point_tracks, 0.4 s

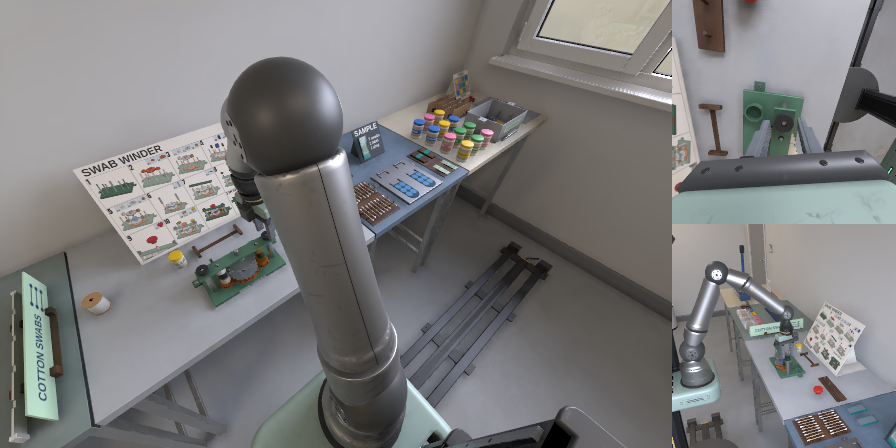R -192 17 730, 0 68 74, 79 45 -42, 38. Base. Camera 675, 0 -68 -73
0: (254.8, 196.2, 0.641)
1: (257.5, 224.5, 0.742)
2: (271.9, 234.3, 0.718)
base: (0.000, 0.000, 0.000)

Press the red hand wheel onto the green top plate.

0: (263.7, 186.4, 0.660)
1: (257.7, 217.9, 0.753)
2: (286.7, 221.9, 0.743)
